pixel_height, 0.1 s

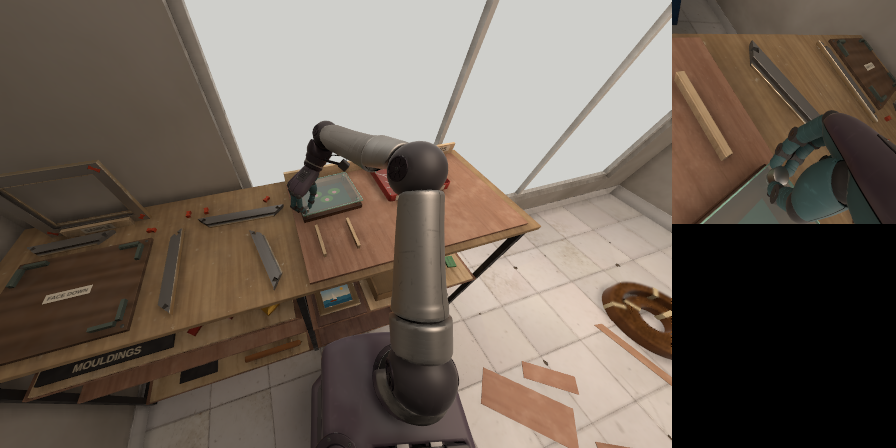R -98 541 519, 0 100 0, -71 0 -71, 11, tips 15 35 123, 24 60 125, 6 61 124, -10 40 62, -21 40 56. Base. Camera 610, 0 77 64, 100 0 0

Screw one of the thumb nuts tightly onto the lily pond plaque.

R305207070500510500489t503525490i498487496m499488495r500500497l500499499 B500500500
